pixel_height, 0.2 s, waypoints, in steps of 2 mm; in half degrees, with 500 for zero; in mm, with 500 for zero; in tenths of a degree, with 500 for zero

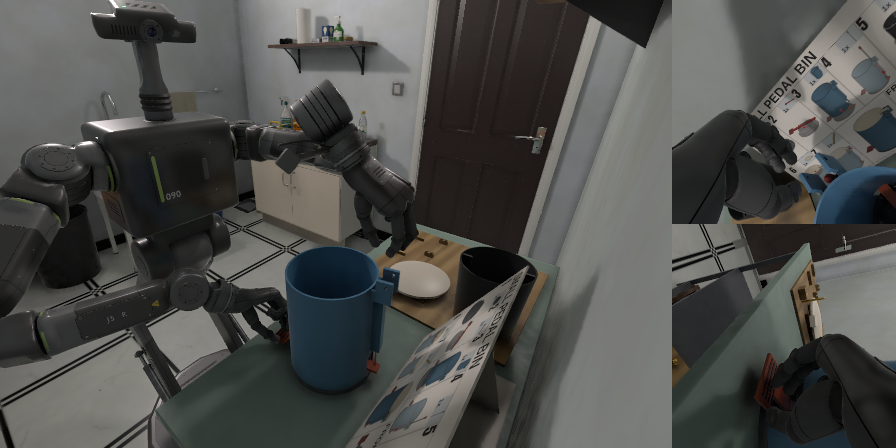R -119 522 527, 55 80 -24, 53 -11 84, 19, tips 15 30 125, 24 64 125, 6 64 125, -10 40 66, -21 39 60. L 79 254 448, 13 97 18, -80 -1 61, 16, tips 15 -31 125, 24 -63 125, 6 -62 125, -10 -40 66, -21 -39 60. Base. Camera 1383, 0 44 90, 100 -1 0

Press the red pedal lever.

R279330430500500500501t500500500i500500500m500500500r500500500l500500500 L383242564500500500501t500500500i500500500m500500500r500500500l500500500 B500500500
